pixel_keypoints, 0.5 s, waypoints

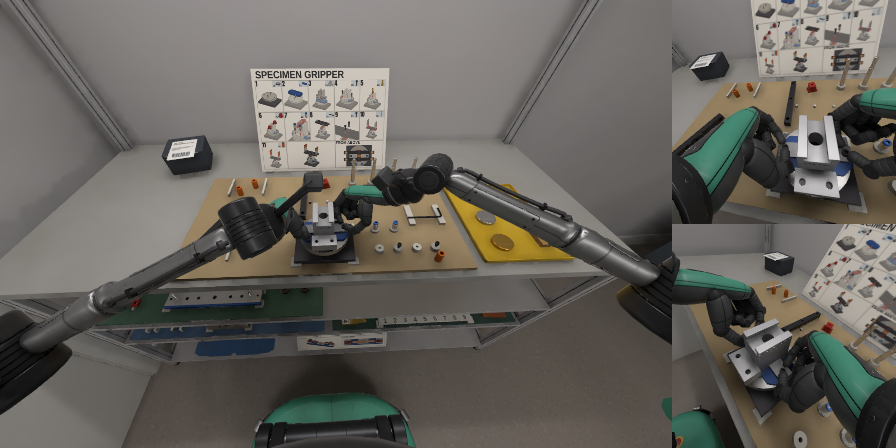R 16 9 509, -37 79 48, -59 -60 54, 1, tips 18 36 107, 18 60 108, 7 43 74, -10 40 66, -21 39 59. L -72 11 505, 40 43 81, 47 66 -58, 0, tips 17 -36 107, 18 -58 108, 6 -43 74, -10 -41 66, -21 -39 59. Base. Head -3 40. Camera 456, 1 -67 -74

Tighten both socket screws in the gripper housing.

R529435500508507504504502497t501503498i501496498m500500498r500500498l500501498 L434465501469510501466501501t501497497i501506498m500500500r500500500l500500500 B500500500 E500496
